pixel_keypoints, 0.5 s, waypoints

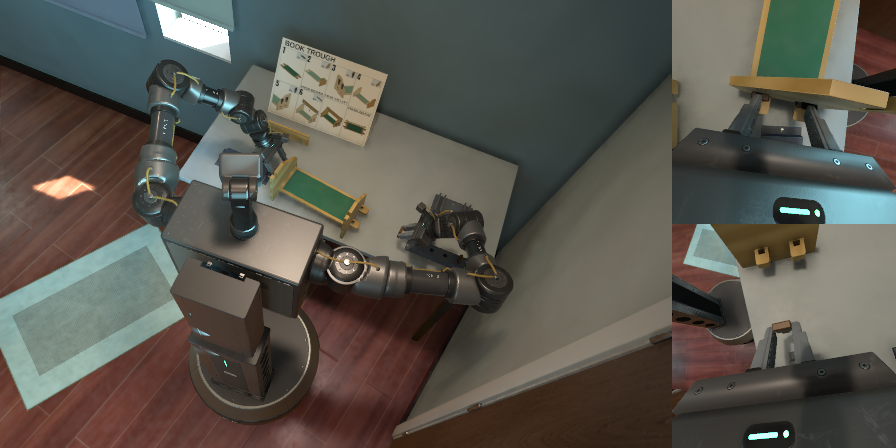R 232 28 1682, -62 11 78, 44 -78 45, 22. L -202 -205 1772, 33 63 70, -49 75 -45, 60. Base. Camera 1569, 10 -46 -88

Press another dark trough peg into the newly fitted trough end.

R559488503533496506535489500 L429377501438424502448404500 B500500500
